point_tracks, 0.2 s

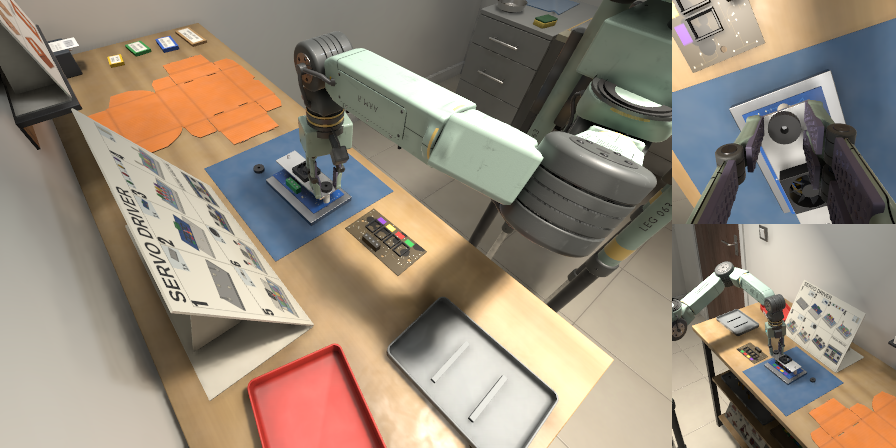R -20 -84 686, -1 63 78, -94 25 -22, 33. Base. Camera 564, 1 -62 -78
0: (324.6, 132.4, 0.592)
1: (337.4, 178.8, 0.691)
2: (312.8, 184.7, 0.680)
base: (0.000, 0.000, 0.000)

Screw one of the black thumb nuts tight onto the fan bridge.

0: (324.5, 132.5, 0.592)
1: (333.5, 180.5, 0.688)
2: (316.8, 183.1, 0.683)
